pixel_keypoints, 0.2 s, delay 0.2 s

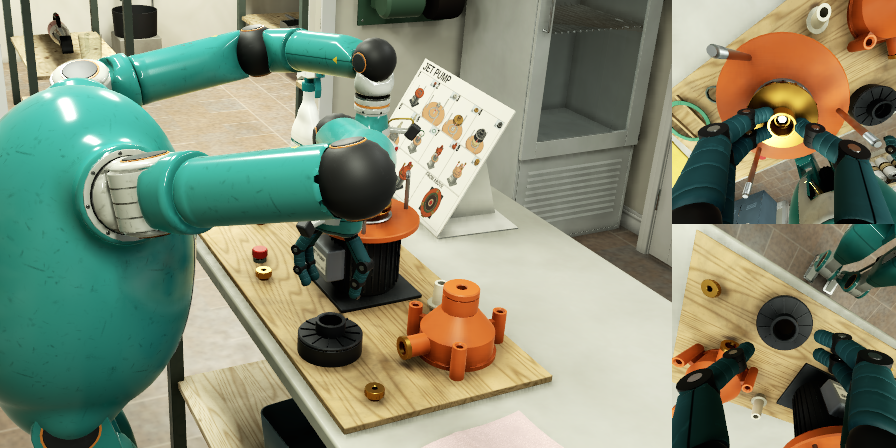R -6 89 1429, -4 91 41, -83 -26 49, 66, tips 0 -42 146, 12 41 147, -12 41 147. L 55 -56 1604, -3 91 42, -15 41 -90, 21, tips 0 19 144, 12 -19 146, -12 -19 146. Base. Camera 813, 4 -91 -42

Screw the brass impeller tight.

R498478500517595501474573499t500501500i500500500m500500500 L534353501524453509537448493t500469483i500524490m500525489
